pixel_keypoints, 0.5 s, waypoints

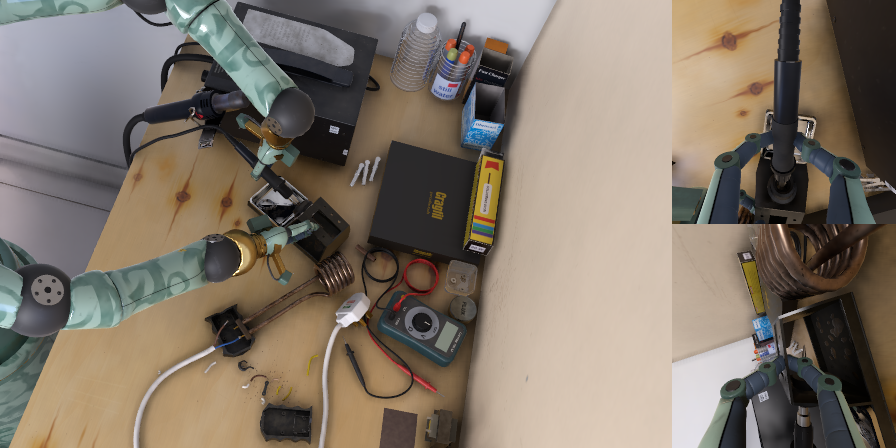R -35 7 1190, 77 -24 59, -47 42 78, 0, tips 0 -3 95, 0 3 96. L -111 -84 1199, -28 38 88, 58 -67 47, 10, tips 0 11 95, 0 -10 96. Camera 1104, 14 -48 -87

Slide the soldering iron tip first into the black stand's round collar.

R411535500t500523483i500465457 L448364501435414499427425503t500474483i500537464
